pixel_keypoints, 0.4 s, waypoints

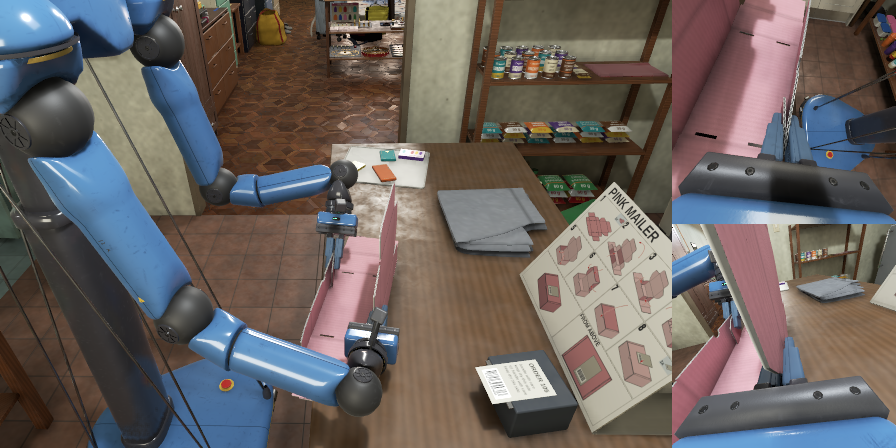R 89 181 952, 24 -39 89, 97 9 -22, 6. L -7 97 1140, -11 99 -13, -98 -9 16, 10. Base. Camera 1571, -2 -83 -56

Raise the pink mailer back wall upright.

R534686503538629502548632503 L502487499485557501509561497 B500500500
